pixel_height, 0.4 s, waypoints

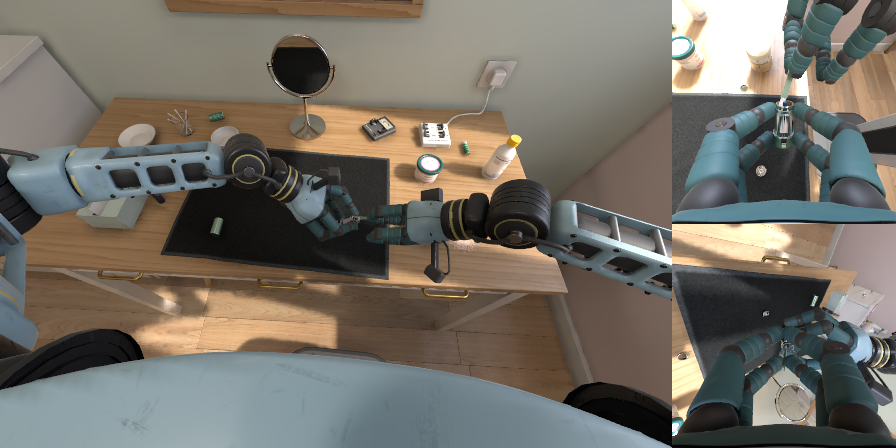R 72 437 240, -71 65 26, -70 -70 -18, 0, tips 19 -7 131, 19 6 130, -19 8 131, -19 -8 131. L 19 467 273, 70 71 -7, -9 0 -100, 14, tips 19 16 130, 19 -15 130, -19 -17 130, -19 16 130. Base. Head 6 60. Camera 618, 0 87 50, 100 0 0

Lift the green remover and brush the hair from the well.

R377226176531470498500t500502499i500497499m500495499r500505499 L345220151500500500486t500485495i500527486m500531483r500468481 B500500500
